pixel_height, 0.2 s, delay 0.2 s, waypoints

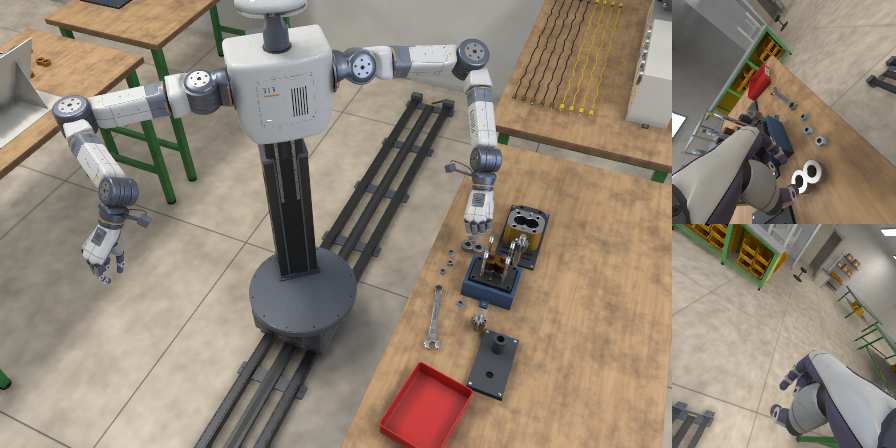R -595 1154 932, 0 100 0, -57 0 -82, 12, tips 15 28 124, 15 66 125, 6 43 74, -10 40 66, -22 39 60. L 370 1301 1176, 18 98 -10, 40 2 91, 19, tips 15 -23 124, 15 -71 125, 7 -44 73, -10 -41 66, -21 -39 59. Base. Camera 1372, -2 73 69, 100 3 0

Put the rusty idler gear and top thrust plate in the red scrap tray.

R112273217500500500499t500500500i500499500m500500500r500501499l500500500 L476224110499501500499t500500500i500500500m500500501r500500500l500500500 B500500500
